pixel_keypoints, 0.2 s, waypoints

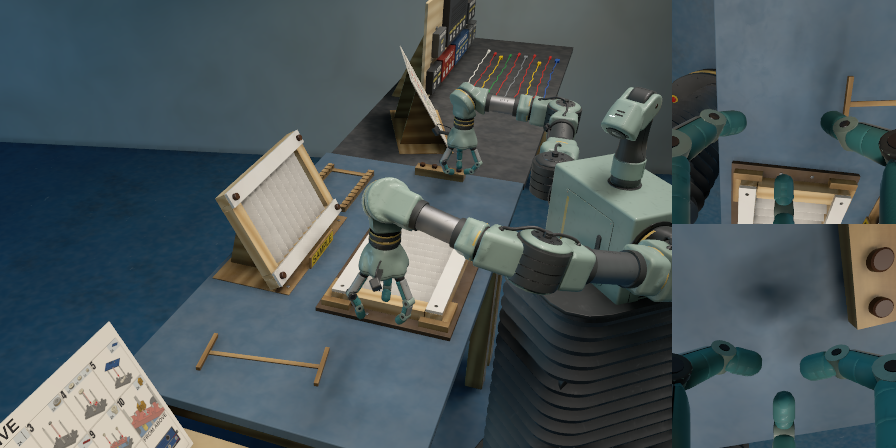R 380 -160 2275, 0 87 49, 91 -20 36, 32, tips 0 -28 134, 19 11 132, -19 11 132. L 90 163 1435, 0 87 50, -96 14 -25, 68, tips 0 42 147, 37 -21 146, -36 -21 146. Base. Camera 1886, 0 -87 -50

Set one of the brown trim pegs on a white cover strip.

R625362514616418514627414514t500504499i500501500m499501500 L547546500523630500566618500t500499500i500500500m500500500 B500500500
